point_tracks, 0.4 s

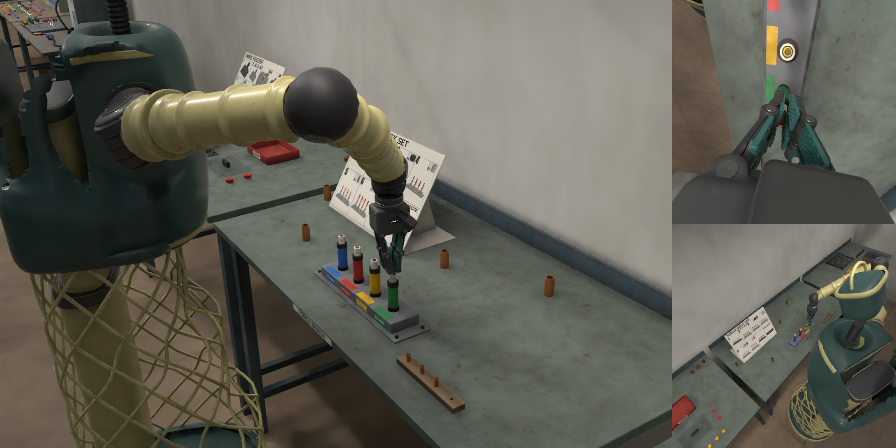R 126 89 1673, 5 90 43, 95 -18 26, 8. Base. Camera 957, -5 -90 -43
0: (388.5, 214.4, 1.621)
1: (383.9, 262.6, 1.669)
2: (395.3, 260.2, 1.676)
base: (0.000, 0.000, 0.000)

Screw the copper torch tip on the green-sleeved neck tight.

0: (389.0, 214.3, 1.621)
1: (381.7, 263.3, 1.666)
2: (398.3, 259.8, 1.678)
